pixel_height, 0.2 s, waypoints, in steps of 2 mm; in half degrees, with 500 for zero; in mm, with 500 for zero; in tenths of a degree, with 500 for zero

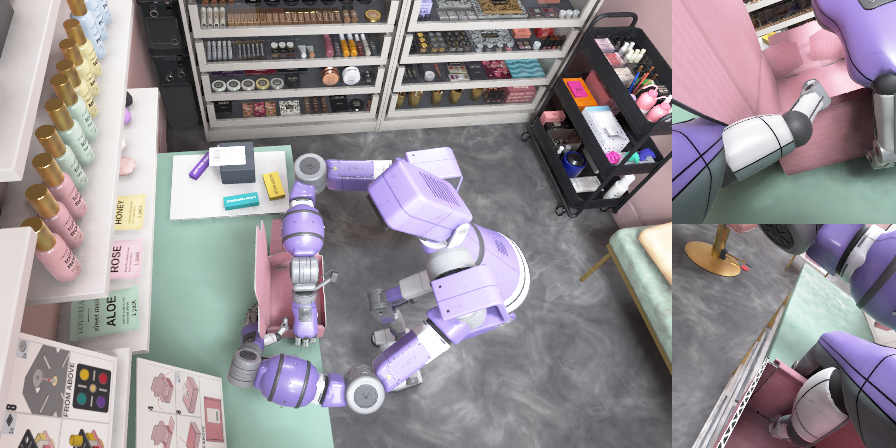R 35 1342 484, 0 100 0, 6 0 -100, 7, tips 15 34 125, 21 56 125, 5 56 124, -13 59 121. L -79 1363 467, 26 96 11, 24 5 -97, 58, tips 89 -75 60, 28 -143 98, 4 -153 102, -17 -142 101. Base. Camera 2180, 7 84 54, 100 -8 0

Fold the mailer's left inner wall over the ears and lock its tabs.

R307334419500500500493t501503499i500498500m500499499r500500500 L266341408499500502501t499501502i500500500m500500500r500500500 B500500500
